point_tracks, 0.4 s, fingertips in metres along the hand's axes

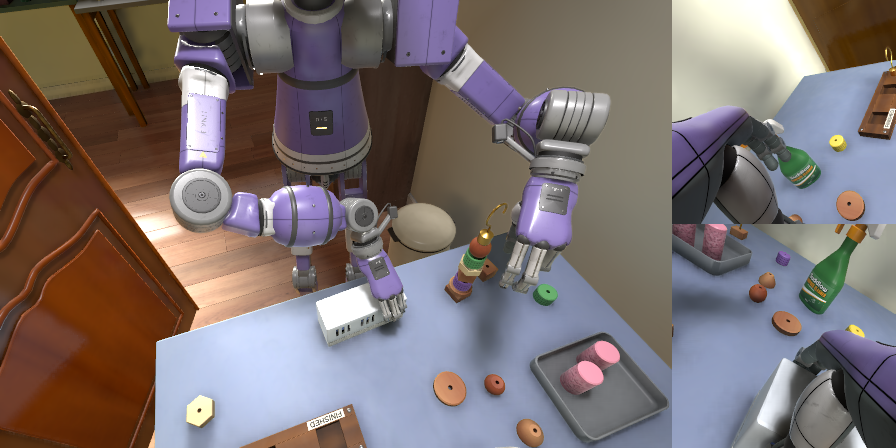R 120 167 761, 13 61 78, 38 70 -61, 65, tips 15 6 125, 21 86 125, 4 86 126, -12 86 122. L 271 62 515, -2 74 67, 32 -63 71, 63, tips 15 -8 124, 24 -85 125, 6 -85 125, -10 -40 66. Base. Camera 747, -2 -65 -76
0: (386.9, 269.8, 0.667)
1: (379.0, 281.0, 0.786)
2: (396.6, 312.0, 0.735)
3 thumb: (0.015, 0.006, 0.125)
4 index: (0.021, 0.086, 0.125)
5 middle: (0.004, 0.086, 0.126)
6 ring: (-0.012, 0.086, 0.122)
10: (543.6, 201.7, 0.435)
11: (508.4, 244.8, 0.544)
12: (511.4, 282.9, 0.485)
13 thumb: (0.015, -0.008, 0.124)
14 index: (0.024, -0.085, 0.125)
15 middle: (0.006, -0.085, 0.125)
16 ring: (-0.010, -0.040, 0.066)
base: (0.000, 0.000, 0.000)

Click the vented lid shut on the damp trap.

0: (383.1, 272.0, 0.661)
1: (373.5, 280.9, 0.783)
2: (392.2, 315.2, 0.729)
3 thumb: (0.015, 0.002, 0.124)
4 index: (0.021, 0.091, 0.125)
5 middle: (0.004, 0.092, 0.126)
6 ring: (-0.012, 0.092, 0.122)
10: (543.4, 201.6, 0.435)
11: (508.2, 244.6, 0.544)
12: (511.2, 283.0, 0.485)
13 thumb: (0.015, -0.008, 0.125)
16 ring: (-0.010, -0.040, 0.065)
